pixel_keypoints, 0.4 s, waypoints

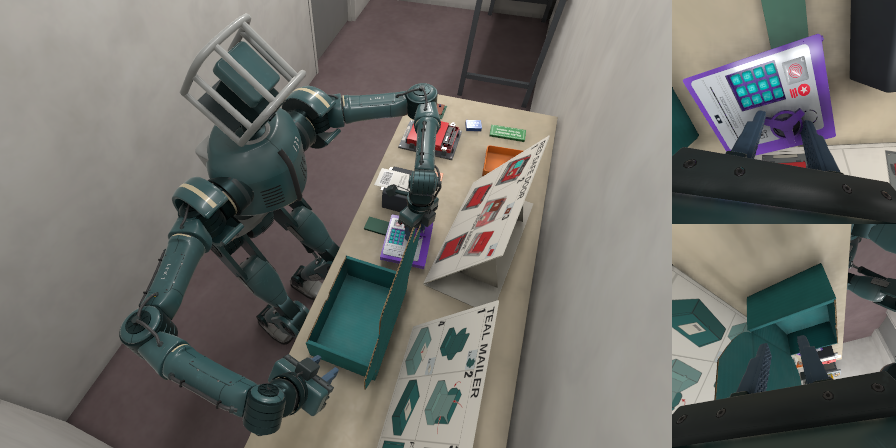R -25 298 850, 44 -1 90, -81 -44 39, 35. L 227 22 1173, 6 60 80, 72 -58 38, 46. Base. Camera 1833, -6 -59 -80

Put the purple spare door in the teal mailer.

R457744500498724500477701500 L566439442570474446556491448
